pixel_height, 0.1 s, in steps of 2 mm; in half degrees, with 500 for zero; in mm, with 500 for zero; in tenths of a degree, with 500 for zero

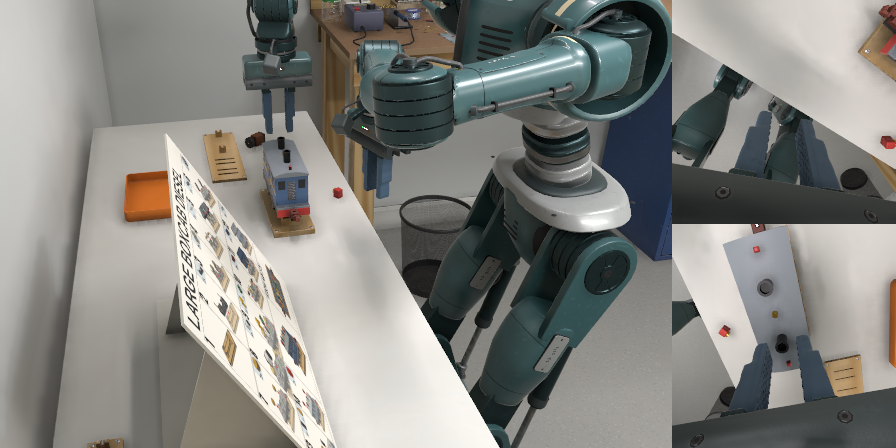R -97 473 1181, 0 100 0, -98 0 -21, 24. L 68 533 1062, 0 100 0, -55 0 83, 24. Base. Camera 1485, 0 49 87, 100 0 0

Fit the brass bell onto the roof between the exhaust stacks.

R269132507494510499503 L375186476 B500500500
